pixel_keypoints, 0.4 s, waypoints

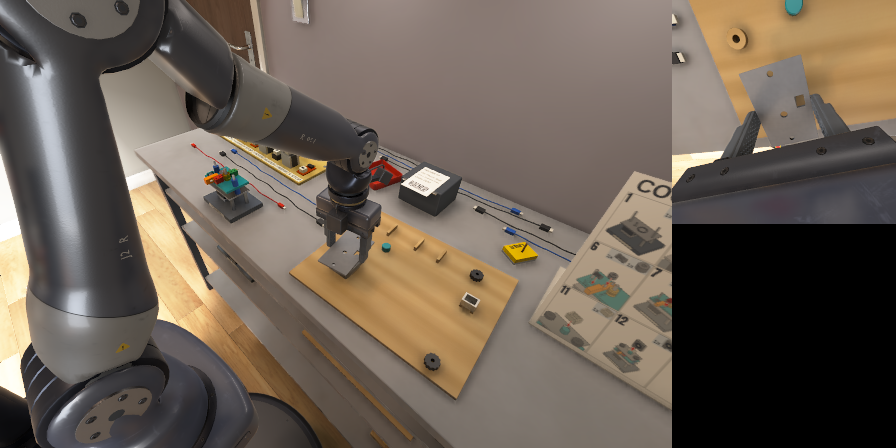R 22 47 612, 0 74 67, 82 38 -42, 66. Base. Camera 522, 0 -74 -67

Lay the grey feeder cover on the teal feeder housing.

R459404561447475531481481577 B500500500
